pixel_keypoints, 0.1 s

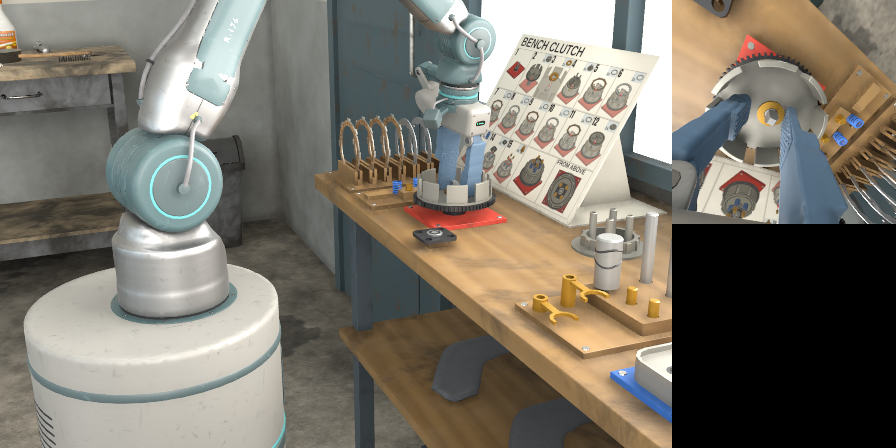R 191 -71 1436, -4 90 44, -54 -39 74, 42. Base. Camera 437, -3 -95 -31

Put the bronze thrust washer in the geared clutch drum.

R618334499623445498598424501 B500500500
